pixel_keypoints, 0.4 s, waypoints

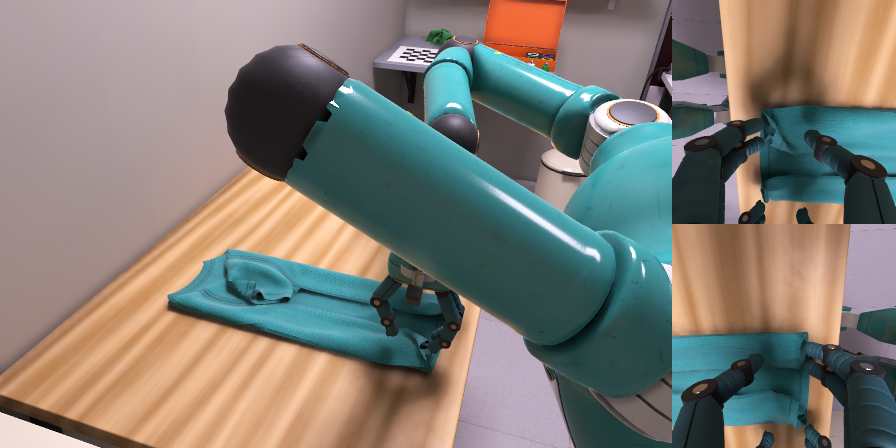R 149 88 883, -3 86 51, 94 19 -27, 44, tips 0 -31 146, 12 30 147, -12 30 146. L 108 149 778, -3 86 51, -94 -19 27, 43, tips 0 31 146, 12 -30 147, -12 -29 147. Base. Camera 572, 2 -86 -50

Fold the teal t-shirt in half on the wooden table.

R594507519565596518607610517t500501499i500500500m500500500 L574574525544669524589687523t500500500i500499500m500500500 B500500500
